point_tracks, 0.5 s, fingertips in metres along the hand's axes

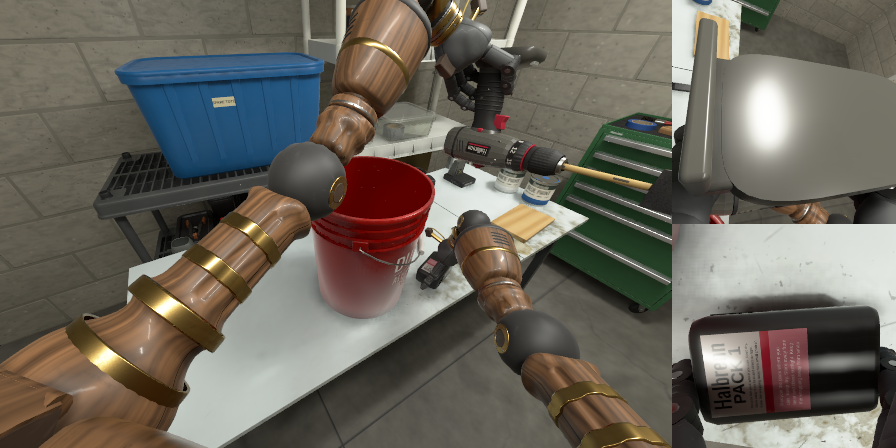R 326 149 848, -12 64 76, 67 -51 53, 126, tips 0 -78 144, 23 100 132, 0 77 146, -23 102 129. L 297 -247 486, 79 47 40, 36 18 -91, 29, tips 0 22 143, 23 -6 141, 0 -24 146, -23 -32 146. Head 15 38. Camera 1411, 0 -79 -62
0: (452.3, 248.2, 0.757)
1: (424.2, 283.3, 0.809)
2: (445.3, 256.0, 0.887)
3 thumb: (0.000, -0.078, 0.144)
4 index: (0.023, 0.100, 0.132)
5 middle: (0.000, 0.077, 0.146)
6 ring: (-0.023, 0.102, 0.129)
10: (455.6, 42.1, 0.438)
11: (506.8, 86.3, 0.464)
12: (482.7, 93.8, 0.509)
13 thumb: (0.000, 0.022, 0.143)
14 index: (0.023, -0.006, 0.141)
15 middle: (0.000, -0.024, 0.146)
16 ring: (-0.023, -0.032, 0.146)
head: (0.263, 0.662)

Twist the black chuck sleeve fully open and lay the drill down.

0: (466.6, 236.5, 0.708)
1: (432.4, 273.0, 0.758)
2: (455.3, 248.1, 0.839)
3 thumb: (0.000, -0.076, 0.145)
4 index: (0.023, 0.103, 0.129)
5 middle: (0.000, 0.074, 0.147)
6 ring: (-0.023, 0.103, 0.129)
10: (453.4, 44.3, 0.442)
11: (501.8, 89.0, 0.471)
12: (485.2, 94.5, 0.503)
13 thumb: (0.000, -0.012, 0.124)
14 index: (0.023, -0.004, 0.139)
15 middle: (0.000, -0.004, 0.139)
16 ring: (-0.023, -0.005, 0.139)
